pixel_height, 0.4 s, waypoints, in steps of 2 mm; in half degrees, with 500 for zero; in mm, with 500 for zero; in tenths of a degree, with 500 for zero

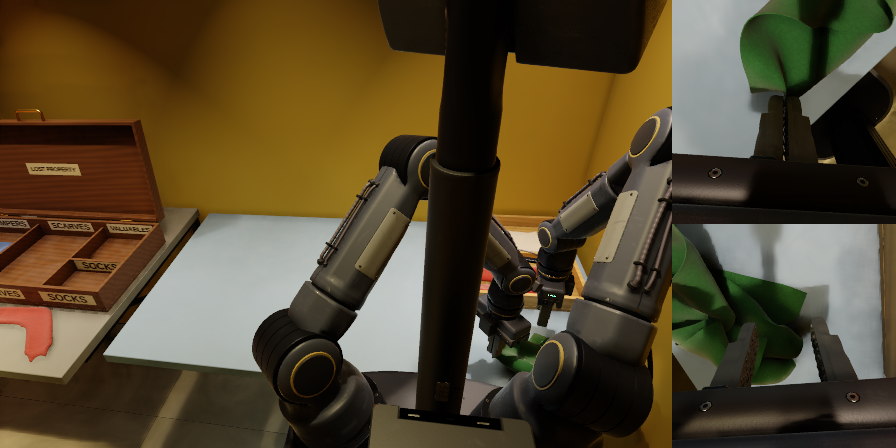R 426 759 708, 2 100 -1, 34 0 94, 41. L 295 776 627, 0 100 0, 42 0 -91, 1. Base. Camera 1634, -4 56 83, 100 7 0

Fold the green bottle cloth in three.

R539324420501508502500 L490346431500501500499
